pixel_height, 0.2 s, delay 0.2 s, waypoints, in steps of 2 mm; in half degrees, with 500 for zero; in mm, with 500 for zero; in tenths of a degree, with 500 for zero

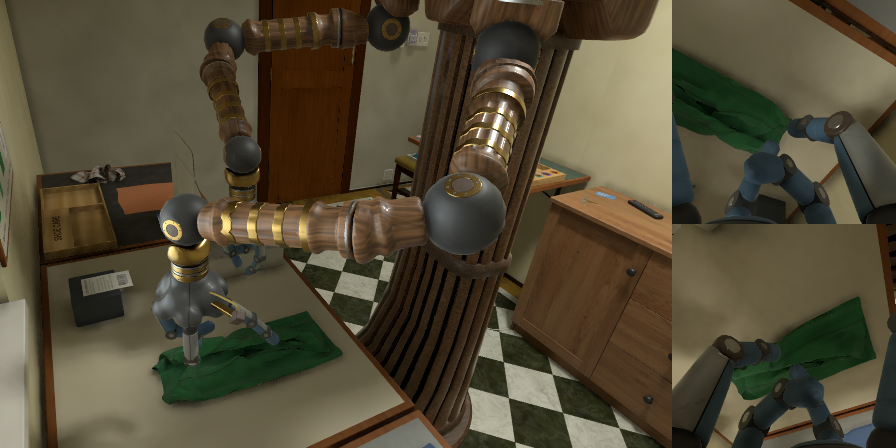R -172 624 929, 1 100 -3, 76 -2 -65, 22, tips 0 -19 177, 146 0 157, 0 23 179, 26 0 113. L -207 625 632, -2 100 3, 20 3 -98, 21, tips 0 19 177, 146 0 157, 0 -22 179, 26 0 113. Base. Camera 1568, 4 47 88, 100 -9 0

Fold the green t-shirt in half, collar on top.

R223273465497473500501t500500500i499500501m500500500r500500499 L192357464501527502501t500500499i500500500m500500500r500500499 B500500500
